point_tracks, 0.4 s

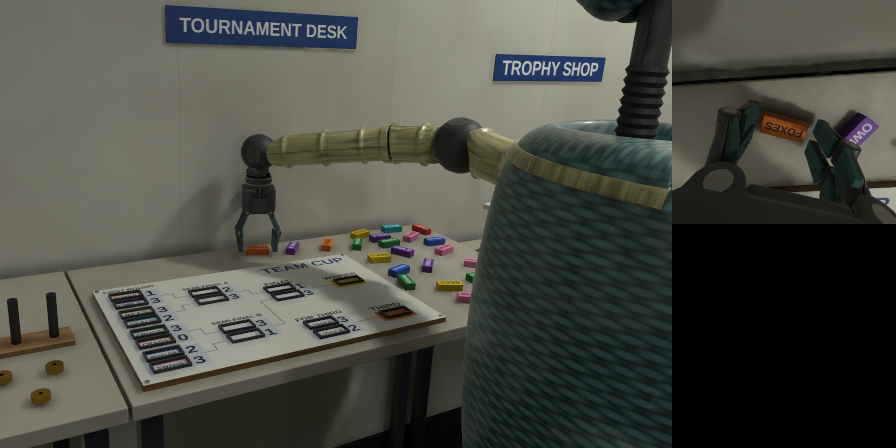R -195 49 1614, -5 95 30, 98 0 18, 71. Base. Camera 545, 5 -95 -29
0: (257.4, 196.0, 1.578)
1: (238.3, 242.6, 1.606)
2: (274.8, 242.3, 1.622)
base: (0.000, 0.000, 0.000)

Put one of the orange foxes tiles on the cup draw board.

0: (257.3, 196.4, 1.578)
1: (243.6, 243.0, 1.608)
2: (269.2, 242.8, 1.620)
